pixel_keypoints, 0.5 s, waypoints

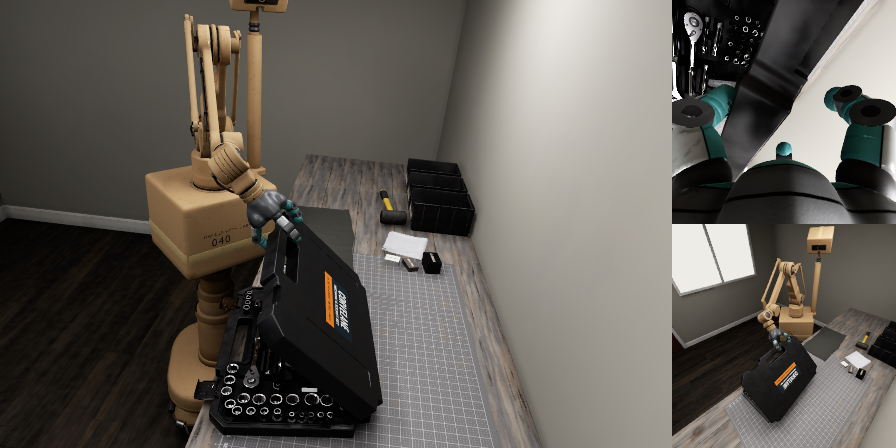R -123 21 1175, 56 72 41, 83 -51 -24, 93, tips 0 -60 120, 48 28 119, -47 27 119. Camera 893, 8 -88 -47

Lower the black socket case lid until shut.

R375518542405574535426536529t500510500i499500500m500500500
